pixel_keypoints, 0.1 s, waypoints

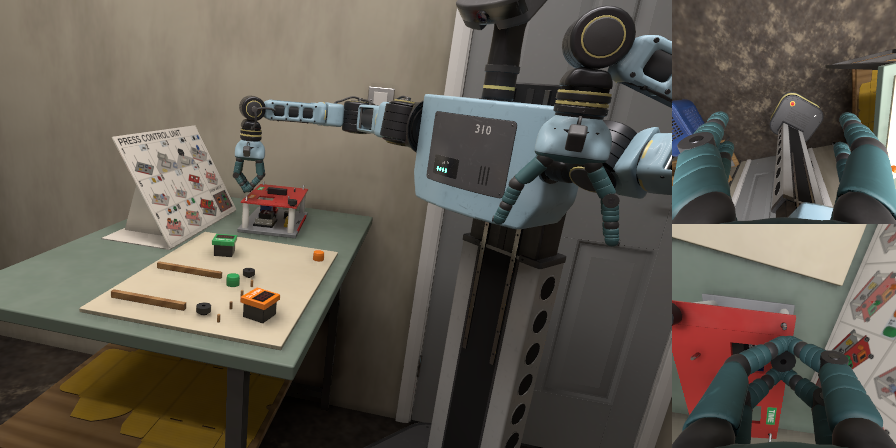R -252 -108 1385, -10 96 28, -99 -8 -8, 0, tips 19 -1 130, 19 6 132, -19 1 130, -19 -7 131. L 283 -3 622, -9 95 28, -90 -20 39, 112, tips 19 66 131, 19 -66 131, -19 -66 131, -19 66 131. Base. Camera 1237, 9 -96 -28

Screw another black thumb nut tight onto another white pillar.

R413381493415445493408444493t499506497i500484492m500489494r500513494 L737355500 B499499500
